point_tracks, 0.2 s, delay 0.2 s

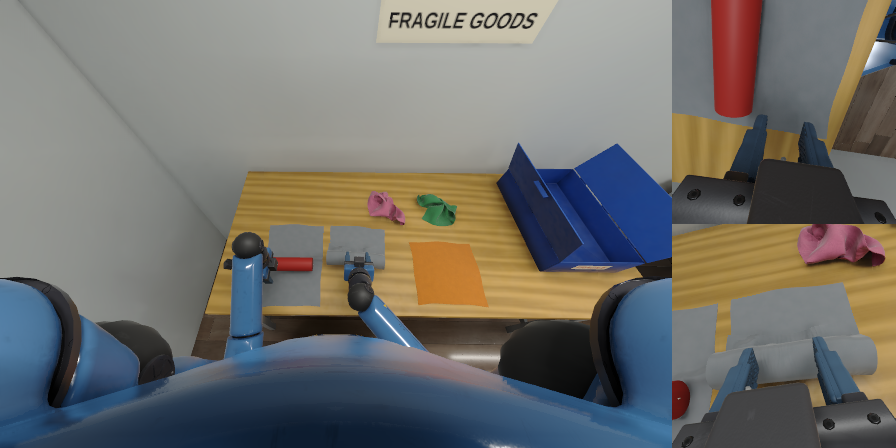R 78 120 826, 4 -37 93, 100 3 -3, 60. L -232 177 782, 0 53 85, -2 85 -53, 36. Base. Head 0 58. Camera 866, 0 -53 -85
0: (358.0, 274.4, 0.715)
1: (345.4, 255.2, 0.828)
2: (367.1, 256.0, 0.825)
10: (258.6, 260.2, 0.681)
11: (267.2, 281.5, 0.767)
12: (270.0, 266.0, 0.797)
base: (0.000, 0.000, 0.000)
head: (-0.001, 1.011)

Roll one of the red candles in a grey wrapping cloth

0: (356.0, 277.4, 0.738)
1: (345.0, 257.2, 0.850)
2: (366.1, 259.0, 0.846)
10: (253.2, 265.7, 0.675)
11: (262.2, 286.5, 0.762)
12: (265.2, 270.8, 0.791)
